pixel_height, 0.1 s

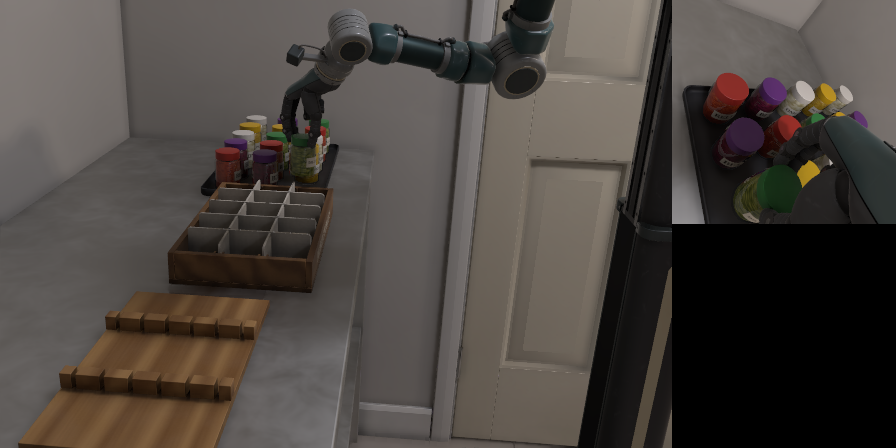R -52 333 1322, -1 100 1, -65 -1 76, 39, tips 15 19 124, 23 73 125, 6 74 125, -10 40 60, -21 39 54. Base. Camera 446, 1 36 93, 100 -3 0

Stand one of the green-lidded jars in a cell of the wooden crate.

R298115157500500500485t501515497i499493498m500491498r500501498l500500499 B500500500
